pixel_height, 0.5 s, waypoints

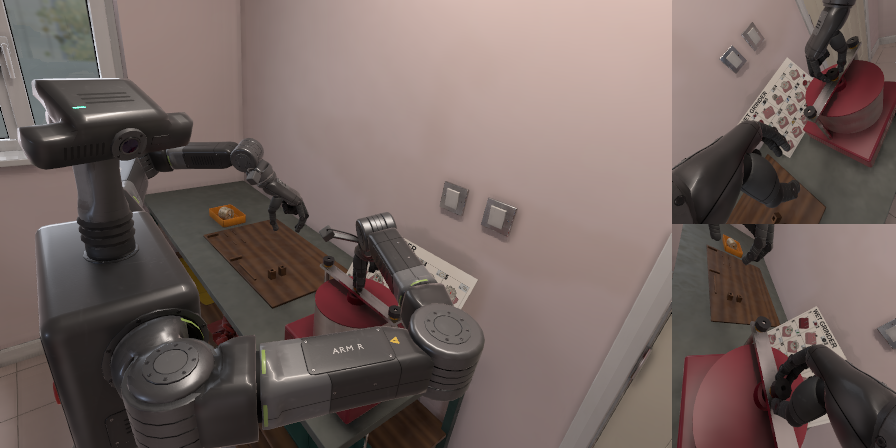R 103 525 781, 0 100 0, 8 0 100, 23, tips 14 27 124, 24 65 126, 6 64 125, -10 41 57, -22 41 51. L -98 465 942, 0 100 0, -99 0 -15, 44, tips 15 -17 124, 24 -76 126, 6 -76 125, -10 -40 66, -21 -39 59. Base. Camera 812, 4 43 90, 100 -8 0

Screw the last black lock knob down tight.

R358281287500611500485t504523492i498487496m500490496r499503498l500500500 L286225347t500500500i500500500m500500500r500500500l500500499 B500500500
